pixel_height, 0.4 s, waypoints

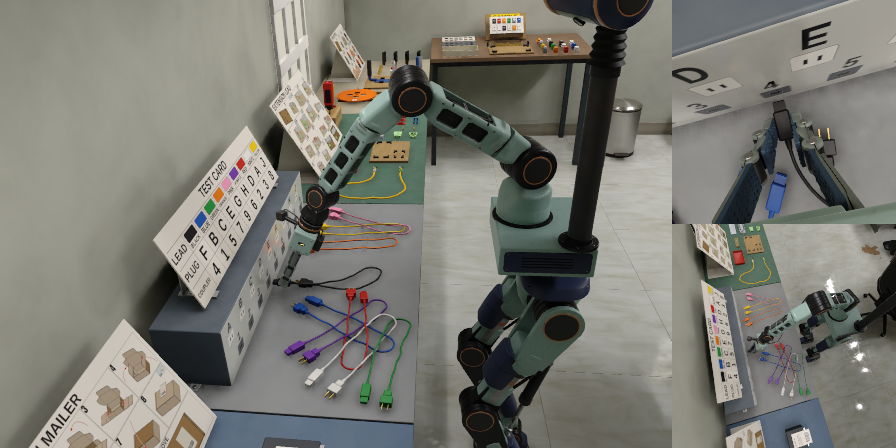R -199 910 1354, -43 90 6, 15 1 99, 20. Base. Camera 968, -3 48 87, 100 7 0

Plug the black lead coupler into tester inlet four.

R282276060500500500480
